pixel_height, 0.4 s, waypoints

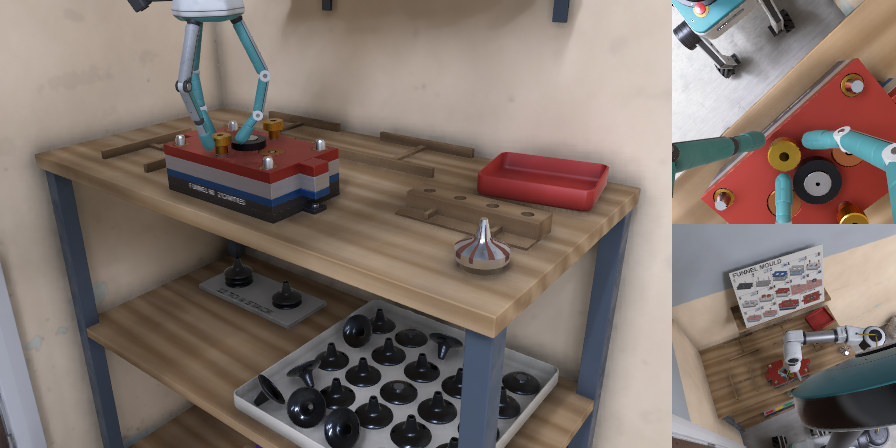R -154 219 809, 0 100 0, 39 0 92, 37, tips 0 -25 200, 22 13 200, -22 12 200. Base. Camera 311, -1 39 92, 100 2 0

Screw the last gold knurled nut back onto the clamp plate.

R219134092500500500482t500510500i492496500m507495500 B500500500
